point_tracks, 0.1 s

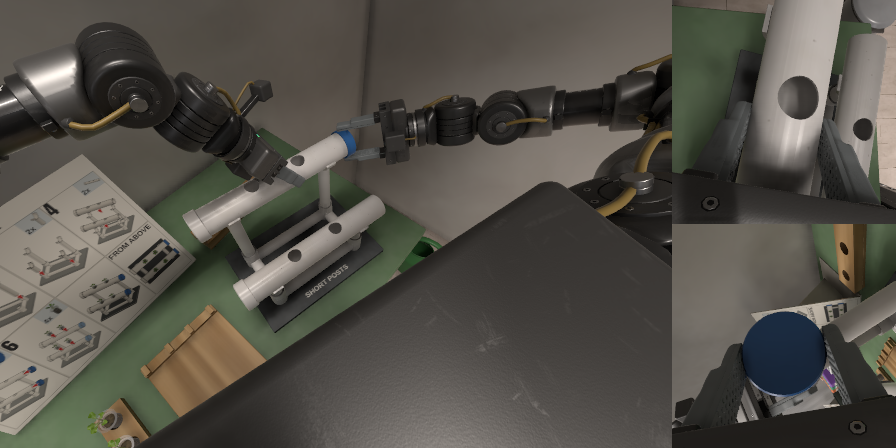R 21 -166 611, -97 12 21, 23 73 64, 56. L -88 -97 564, 47 21 86, 62 62 -49, 48. Base. Head -33 59. Camera 663, 0 -52 -85
0: (405.9, 129.7, 0.586)
1: (341.3, 123.3, 0.587)
2: (349.2, 157.2, 0.635)
10: (240.5, 142.9, 0.461)
11: (298.1, 181.0, 0.547)
12: (278.3, 161.4, 0.581)
base: (0.000, 0.000, 0.000)
head: (-0.571, 1.024)

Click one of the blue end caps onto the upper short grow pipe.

0: (405.8, 130.0, 0.587)
1: (340.0, 117.7, 0.581)
2: (350.3, 162.4, 0.644)
10: (240.6, 144.4, 0.462)
11: (302.3, 185.9, 0.542)
12: (274.9, 158.6, 0.587)
